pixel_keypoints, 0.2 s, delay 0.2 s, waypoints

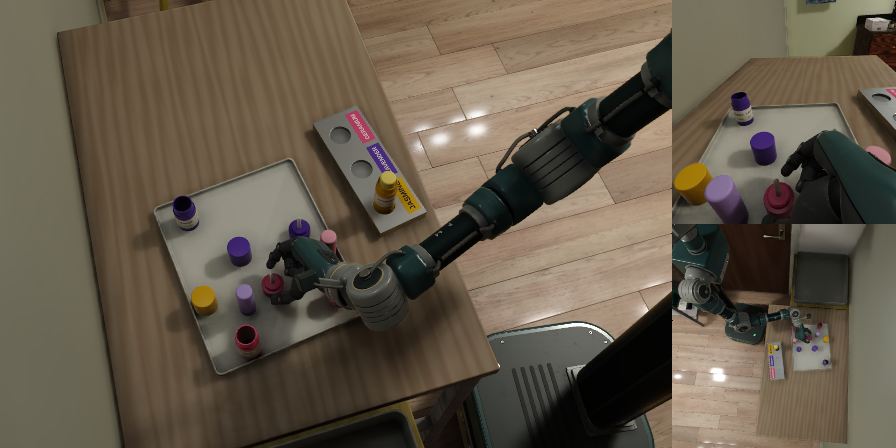R -97 89 1126, -65 44 62, -16 -88 45, 29, tips 15 17 124, 15 77 125, 7 44 74, -10 40 66, -21 39 60. Camera 1896, 2 -46 -89

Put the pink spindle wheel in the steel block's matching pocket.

R486539507t500500500i500500500m500500500r500500500l500500500
